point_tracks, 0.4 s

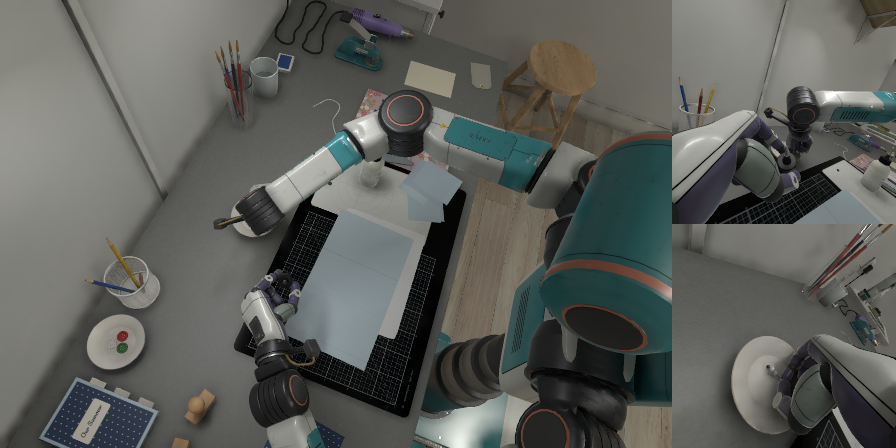R -168 -17 1040, 1 50 87, -13 -86 50, 0, tips 18 40 103, 20 52 102, 6 32 75, -8 29 68, -17 31 59. L -97 107 831, 34 -47 81, 79 61 2, 7, tips 16 -27 122, 16 -65 123, 7 -33 75, -8 -29 68, -17 -31 61. Camera 945, 11 -43 -89
0: (255.5, 186.9, 0.936)
1: (264.0, 219.5, 1.035)
2: (263.6, 212.3, 1.044)
3: (0.018, 0.040, 0.103)
4: (0.020, 0.052, 0.102)
5: (0.006, 0.032, 0.075)
6: (-0.008, 0.029, 0.068)
7: (-0.017, 0.031, 0.059)
10: (251.9, 321.2, 0.734)
11: (289.3, 284.1, 0.831)
12: (277.8, 275.4, 0.831)
13: (0.016, -0.027, 0.122)
14: (0.016, -0.065, 0.123)
15: (0.007, -0.033, 0.075)
16: (-0.008, -0.029, 0.068)
17: (-0.017, -0.031, 0.061)

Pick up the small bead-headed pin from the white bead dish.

0: (255.9, 183.1, 0.923)
1: (264.4, 216.6, 1.022)
2: (263.9, 209.3, 1.032)
3: (0.018, 0.043, 0.102)
4: (0.021, 0.050, 0.101)
5: (0.006, 0.032, 0.074)
6: (-0.008, 0.029, 0.065)
7: (-0.016, 0.031, 0.060)
10: (252.5, 320.9, 0.734)
11: (288.2, 282.7, 0.831)
12: (279.8, 276.3, 0.831)
13: (0.017, -0.032, 0.121)
14: (0.016, -0.059, 0.122)
16: (-0.008, -0.029, 0.066)
17: (-0.016, -0.031, 0.062)
